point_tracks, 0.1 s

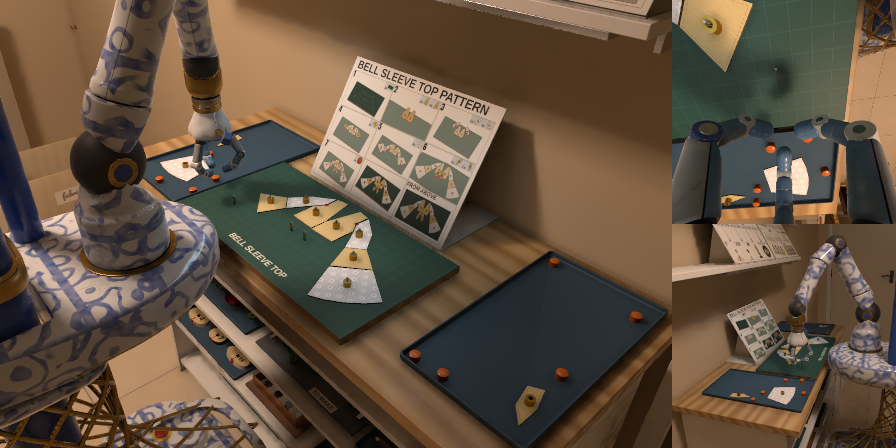R -268 -117 1306, 0 84 55, -100 3 -4, 27, tips 0 -21 133, 18 10 133, -19 11 132. Base. Camera 693, 0 -83 -55
0: (208.3, 120.4, 1.240)
1: (225.4, 170.3, 1.307)
2: (204.4, 170.9, 1.305)
3: (0.000, -0.021, 0.133)
4: (0.018, 0.010, 0.133)
5: (-0.019, 0.011, 0.132)
base: (0.000, 0.000, 0.000)

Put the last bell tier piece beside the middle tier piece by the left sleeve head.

0: (195.4, 111.2, 1.282)
1: (212.6, 159.9, 1.349)
2: (192.3, 160.5, 1.347)
4: (0.018, 0.011, 0.133)
5: (-0.018, 0.011, 0.132)
